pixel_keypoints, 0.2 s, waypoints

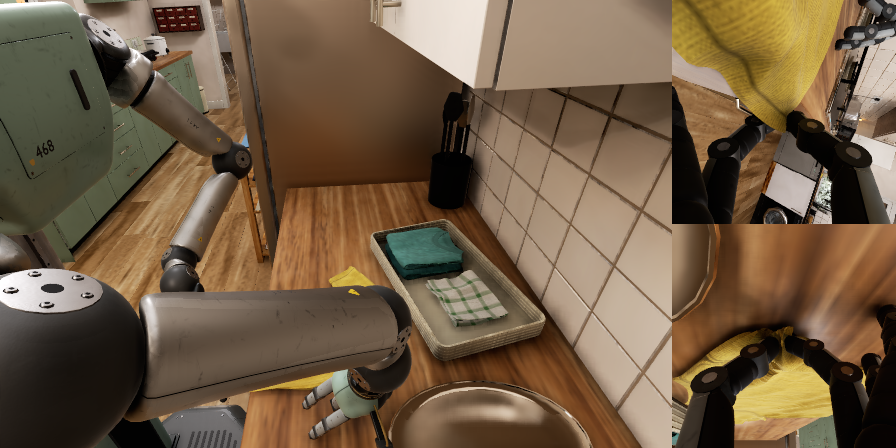R 32 304 619, -9 61 79, -93 23 -28, 1, tips 0 -12 145, 23 81 143, 0 7 147, -23 78 145. L -190 296 676, 59 73 -33, 26 -57 -78, 0, tips 0 10 146, 23 -91 139, 0 -7 148, -23 -91 139. Base. Camera 1524, -4 -83 -55

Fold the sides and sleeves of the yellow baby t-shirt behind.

R527736501521760500513764503t500510496i500496502m500485492r500500500 L369654500399731499399734499t500489495i500502501m500516493r500502501 B500500500
